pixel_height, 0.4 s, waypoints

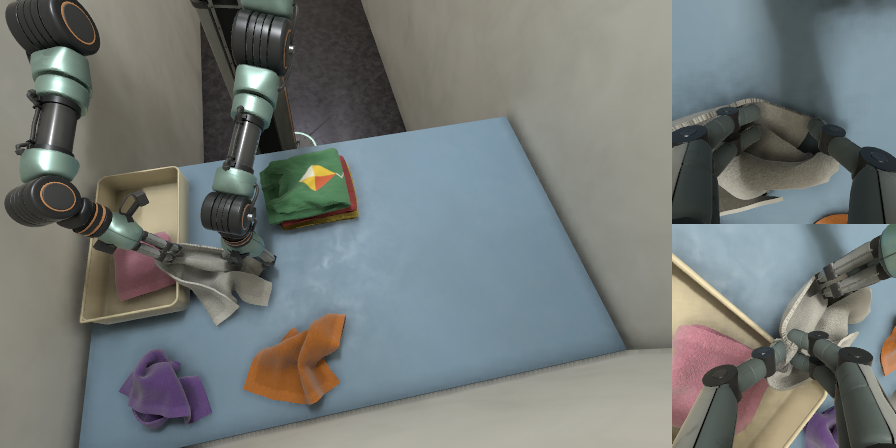R -363 654 226, 39 92 -1, 79 -34 -52, 0, tips 0 -5 145, 12 11 146, -12 12 146. L -203 739 223, -5 100 -8, 98 3 -20, 44, tips 0 31 146, 12 -30 147, -12 -29 146. Base. Camera 760, 0 92 40, 100 0 0

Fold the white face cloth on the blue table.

R168248107t500527482i500477488m500478489 L252261017500500500495t500495500i500504500m500503501 B500500500
